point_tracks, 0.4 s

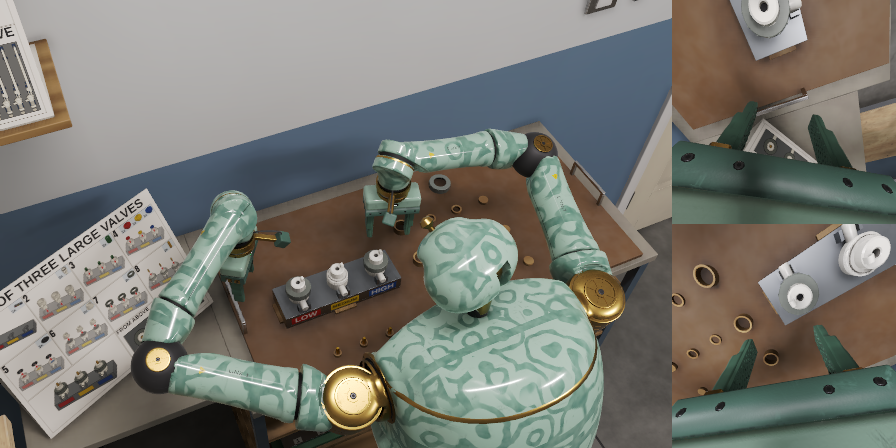R 111 11 1543, -1 63 77, -99 7 -7, 69. L -185 115 1454, -1 63 78, -17 76 -62, 62. Base. Camera 1348, 1 -63 -78
0: (391.4, 190.7, 1.450)
1: (407.9, 226.7, 1.547)
2: (366.5, 229.6, 1.540)
10: (237.1, 244.1, 1.361)
11: (237.7, 297.4, 1.428)
12: (247.9, 264.0, 1.479)
base: (0.000, 0.000, 0.000)

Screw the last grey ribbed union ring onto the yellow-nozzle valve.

0: (412.7, 169.8, 1.512)
1: (423.6, 199.0, 1.621)
2: (390.9, 215.0, 1.590)
10: (237.4, 243.9, 1.360)
11: (238.1, 297.3, 1.427)
12: (248.4, 263.9, 1.479)
